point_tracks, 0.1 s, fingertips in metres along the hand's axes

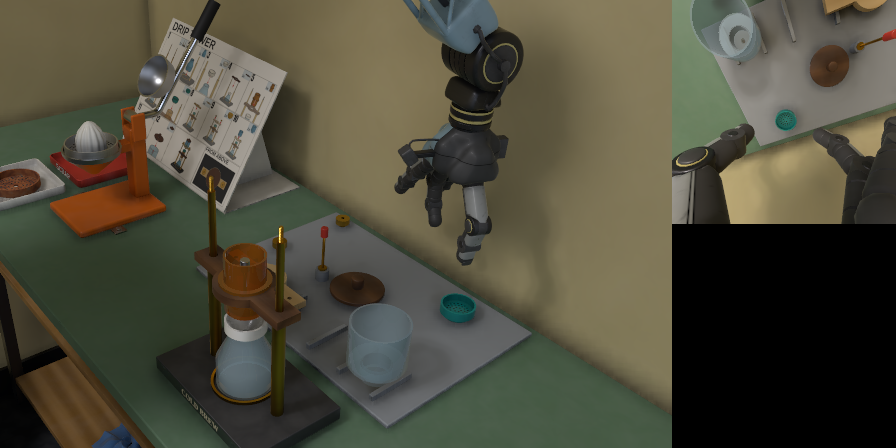R 173 11 1156, -7 85 52, -31 -51 80, 79, tips 0 -52 176, 30 125 157, 0 50 178, -30 119 162. Base. Camera 771, 6 -86 -51
0: (461.9, 158.8, 1.094)
1: (464.1, 247.8, 1.116)
2: (435.5, 213.6, 1.195)
3 thumb: (0.000, -0.052, 0.176)
4 index: (0.030, 0.125, 0.157)
5 middle: (0.000, 0.050, 0.178)
6 ring: (-0.030, 0.119, 0.162)
base: (0.000, 0.000, 0.000)

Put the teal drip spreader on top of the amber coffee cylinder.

0: (475.0, 178.0, 1.131)
1: (482.9, 262.8, 1.156)
2: (443.7, 230.7, 1.229)
3 thumb: (0.000, -0.053, 0.176)
6 ring: (-0.030, 0.122, 0.159)
